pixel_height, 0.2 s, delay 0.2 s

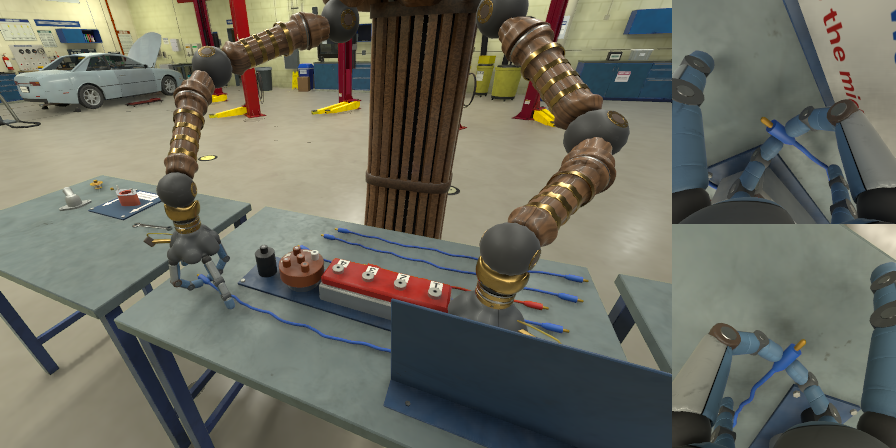R -376 565 654, 0 100 1, 68 0 73, 12, tips 0 -16 161, 130 0 170, 0 16 162, -131 0 169. L 262 561 391, 0 100 0, -10 0 -100, 12, tips 0 16 162, 116 0 177, 0 -16 162, -115 0 177. Base. Camera 592, -1 51 86, 100 2 0

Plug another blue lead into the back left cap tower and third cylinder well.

R204281029501500500488t500503498i489500506m500495496r512500507 L471363031500499500488t500495497i501500499m500507496r499500500
